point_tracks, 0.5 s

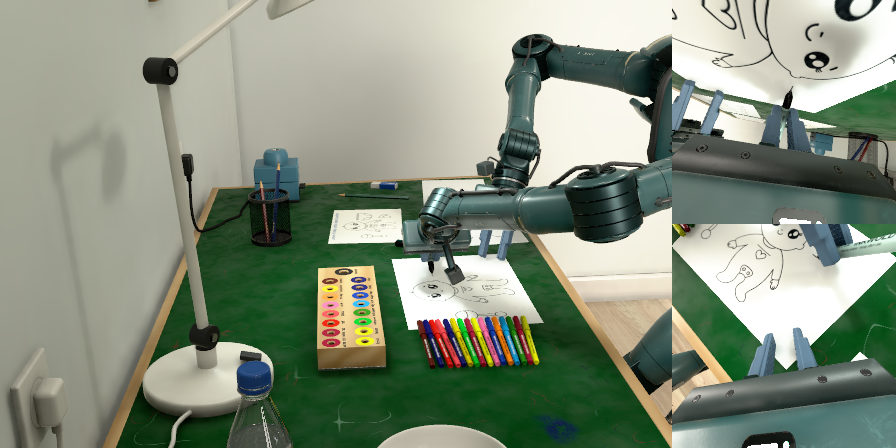R 288 51 1574, -26 95 -18, -85 -14 52, 26. L 170 55 1536, 1 36 93, -100 6 -1, 11. Base. Camera 594, -4 -94 -33
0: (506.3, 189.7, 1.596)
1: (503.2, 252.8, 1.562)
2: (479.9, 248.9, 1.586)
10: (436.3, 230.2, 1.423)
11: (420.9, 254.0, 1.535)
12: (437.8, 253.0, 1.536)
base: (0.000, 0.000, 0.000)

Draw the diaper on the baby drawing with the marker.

0: (506.1, 190.9, 1.597)
1: (503.3, 254.1, 1.564)
2: (480.0, 250.3, 1.587)
10: (434.6, 227.2, 1.446)
11: (422.6, 250.4, 1.558)
12: (433.5, 249.8, 1.558)
